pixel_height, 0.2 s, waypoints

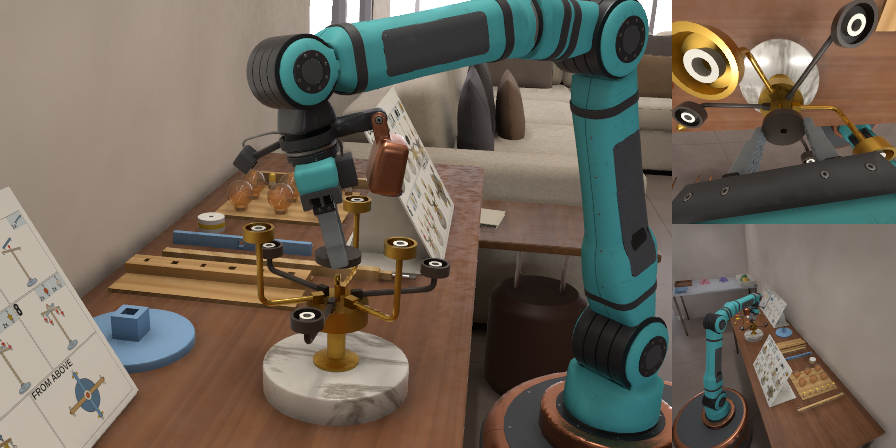R 8 345 917, 25 97 0, -2 0 100, 53. Base. Camera 537, 1 32 95, 100 -2 0

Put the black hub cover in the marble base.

R336261174500500500487 B500500500
